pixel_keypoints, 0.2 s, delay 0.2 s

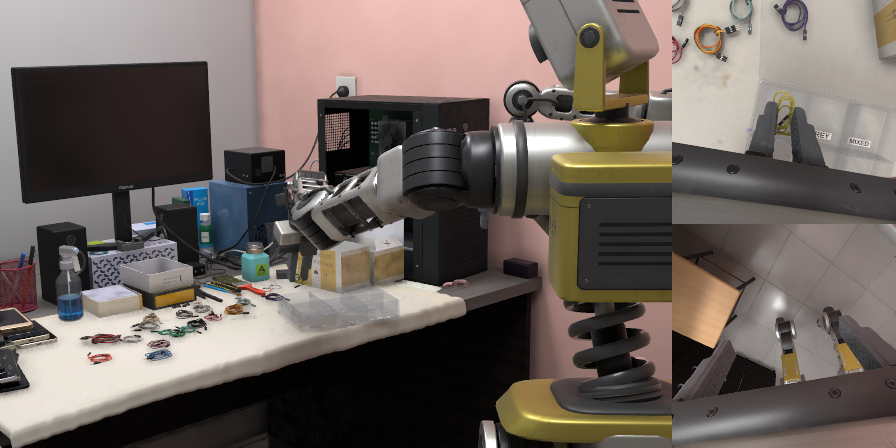R 315 -5 1565, 2 98 19, 100 0 -8, 110. L -77 102 1854, -13 83 55, 93 -9 36, 16. Camera 544, -2 -98 -19

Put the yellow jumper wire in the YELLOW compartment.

R683390500 L469501501470573501455575502
